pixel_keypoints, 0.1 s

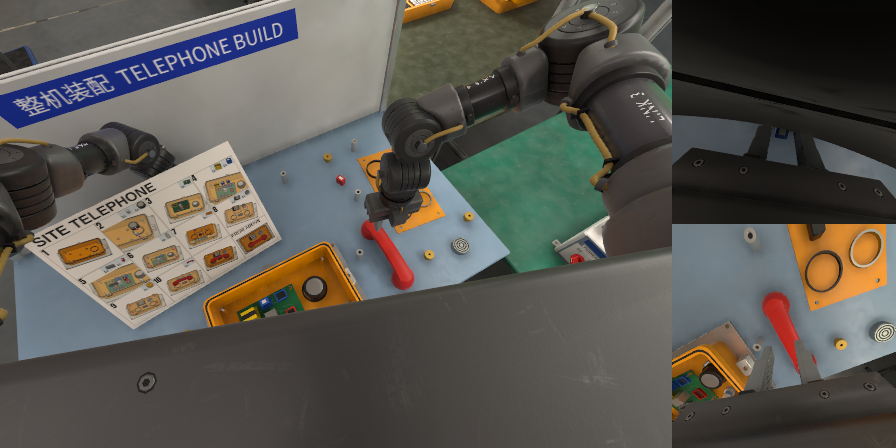R 119 -1 700, -1 45 90, 97 -23 12, 30. L -448 -95 866, -14 21 97, 88 -43 22, 30. Base. Camera 1558, 0 -45 -90

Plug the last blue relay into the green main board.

R557459500 L333429500355448498346454503 B500500500
